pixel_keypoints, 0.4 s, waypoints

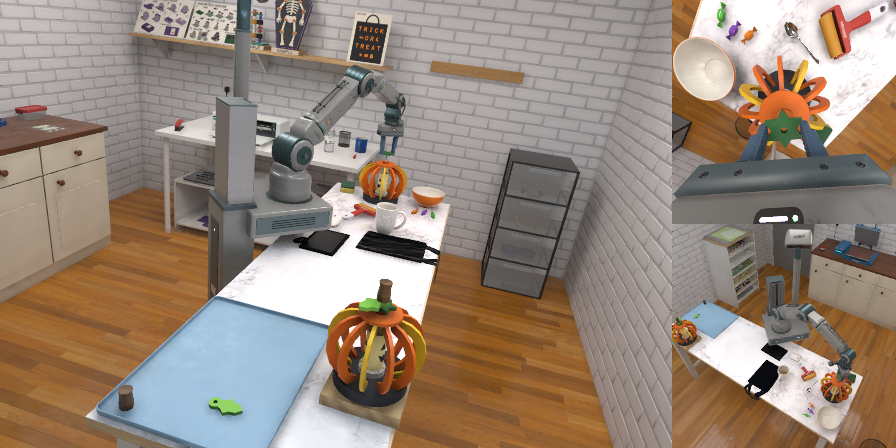R 230 -323 2183, -10 92 38, -92 6 -39, 45. Base. Camera 738, 11 -92 -38

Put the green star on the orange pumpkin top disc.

R554354501555394500545394503 B500500500
